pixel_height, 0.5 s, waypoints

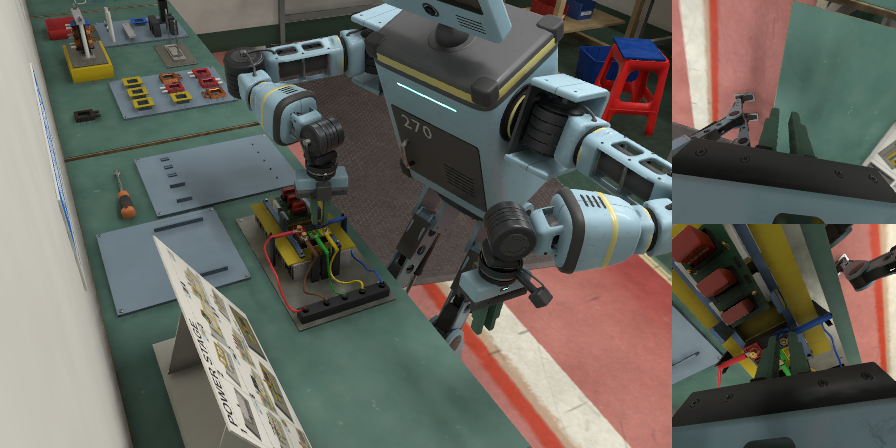R -8 814 1081, 0 100 -1, 98 1 19, 14. L 285 767 721, -1 100 0, -91 -1 -41, 15. Base. Camera 911, 2 61 79, 100 -3 0

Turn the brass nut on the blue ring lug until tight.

R319217098500550499486 L482323144 B500500500
